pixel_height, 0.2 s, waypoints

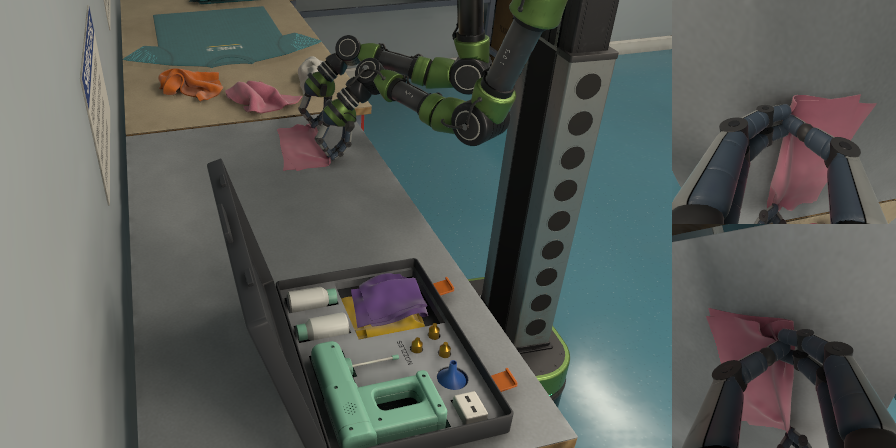R -67 858 1817, -18 98 -5, 94 18 28, 0, tips 0 -2 140, 12 2 143, -12 -2 144. L -11 858 1624, -18 98 -5, -94 -18 -28, 0, tips 0 7 142, 12 -1 145, -12 0 144. Base. Camera 884, 0 56 83, 100 0 0

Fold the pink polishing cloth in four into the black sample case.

R313122025500500500500t500513493i500490495m500485491 L331152025500500500500t500483491i500516492m500514492 B500500500
